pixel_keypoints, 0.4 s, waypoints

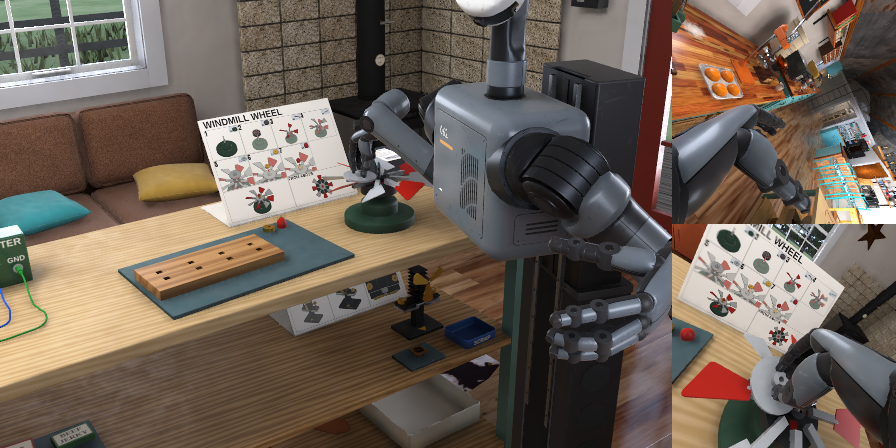R 64 -143 1998, -6 92 39, -42 -38 83, 18, tips 16 29 123, 25 64 125, 6 62 124, -13 40 65. L 235 63 791, -97 -5 22, 19 -67 72, 96, tips 17 13 122, 29 -106 124, 6 -107 125, -18 -107 121. Base. Camera 772, -3 -93 -38

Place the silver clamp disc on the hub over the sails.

R526344498524413501521409494t502520494i499488496m500492496r500500496 L845600500 B500500500
